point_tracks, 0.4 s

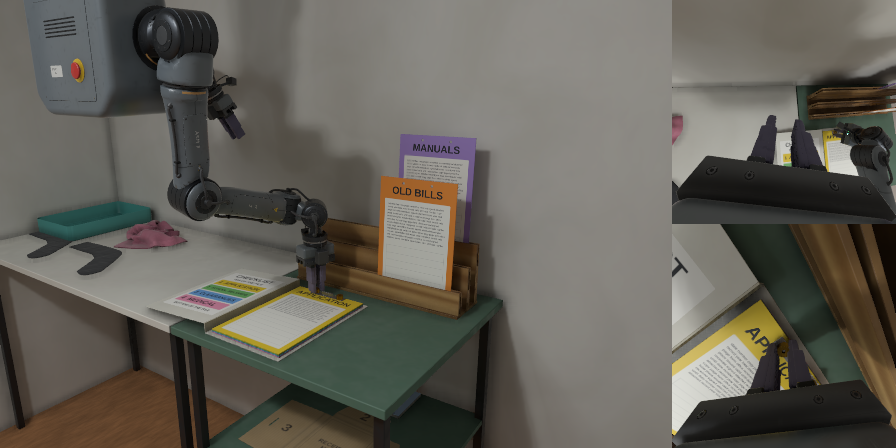R -54 173 1508, 2 96 26, 86 -15 49, 16. L -302 -276 1664, 44 76 47, 64 10 -76, 24. Base. Camera 595, -1 -96 -26
0: (314.2, 244.0, 1.477)
1: (309.8, 286.8, 1.500)
2: (321.2, 284.1, 1.517)
10: (214.5, 98.4, 1.608)
11: (239.6, 132.5, 1.647)
12: (232.4, 132.9, 1.681)
base: (0.000, 0.000, 0.000)

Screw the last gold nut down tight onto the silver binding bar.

0: (314.1, 243.7, 1.478)
1: (307.6, 287.2, 1.496)
2: (323.1, 283.0, 1.523)
10: (214.4, 98.4, 1.608)
11: (239.5, 132.5, 1.647)
12: (232.3, 132.9, 1.680)
